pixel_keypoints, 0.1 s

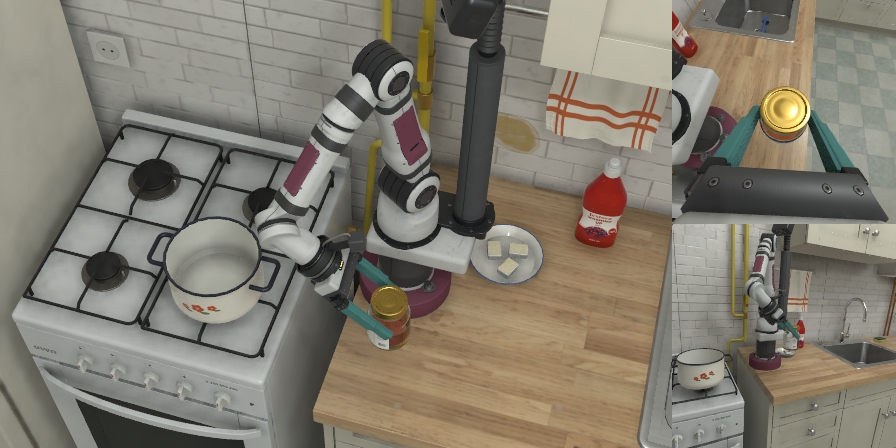R 85 139 1711, 71 55 44, -24 78 -59, 69. Camera 1670, -3 -61 -79

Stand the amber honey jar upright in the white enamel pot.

R476548506536591499516649504
